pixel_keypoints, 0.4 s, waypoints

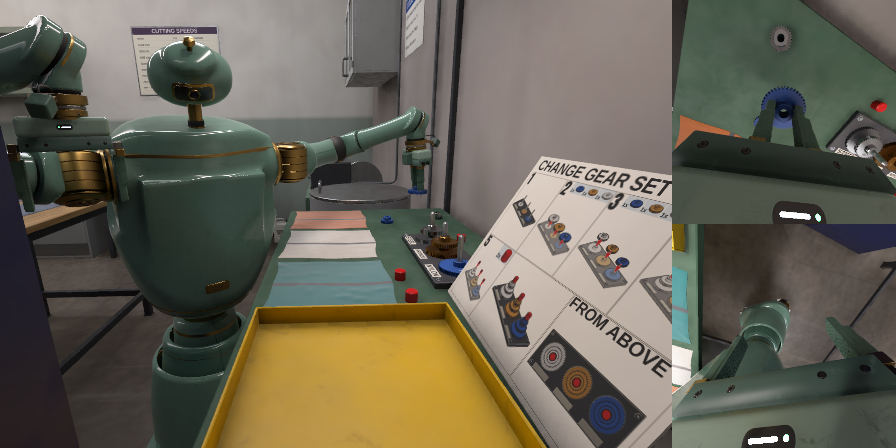R -400 -40 565, 1 97 26, -81 16 -56, 110. L 273 -126 1211, 11 95 29, 29 25 -93, 25. Base. Camera 322, -1 -97 -26

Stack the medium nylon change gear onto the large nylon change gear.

R228341500 L590387358595451364589448360 B500500500
